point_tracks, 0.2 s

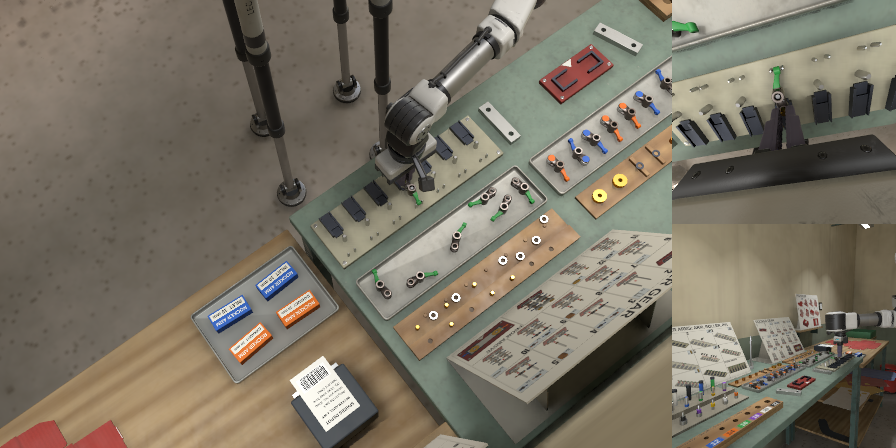R 135 -93 1472, 5 37 93, -80 57 -18, 7. Base. Camera 2236, -5 -37 -93
0: (405.2, 148.2, 1.361)
1: (408.3, 172.2, 1.474)
2: (397.5, 179.9, 1.469)
base: (0.000, 0.000, 0.000)

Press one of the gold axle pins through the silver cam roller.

0: (405.1, 149.4, 1.365)
1: (406.8, 174.3, 1.478)
2: (398.9, 180.0, 1.475)
